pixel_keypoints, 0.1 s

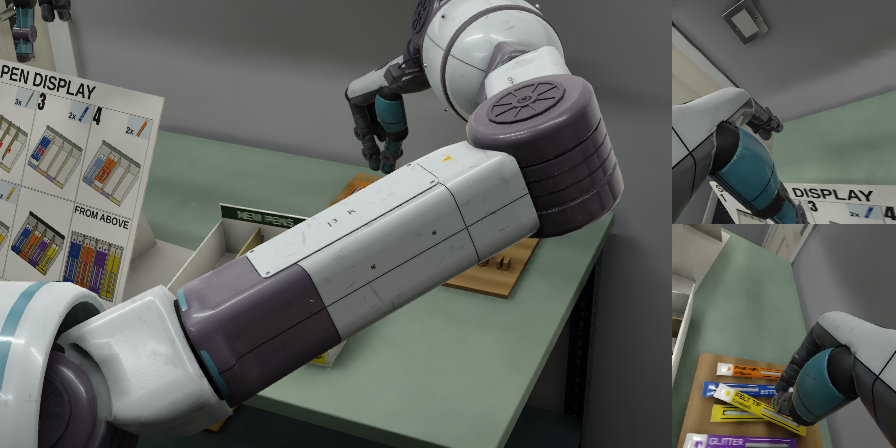R 62 -91 1568, 5 86 50, -65 -36 67, 0, tips 21 46 153, 25 66 155, 9 54 93. L -394 -261 1498, 5 85 52, -9 52 -85, 119, tips 22 14 152, 30 -130 154, 6 -130 154. Base. Camera 852, -5 -85 -52

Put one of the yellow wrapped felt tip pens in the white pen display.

R552316520559433520548424521t500504500i500500500m500500500 L190108500190238500223180500 B500500500
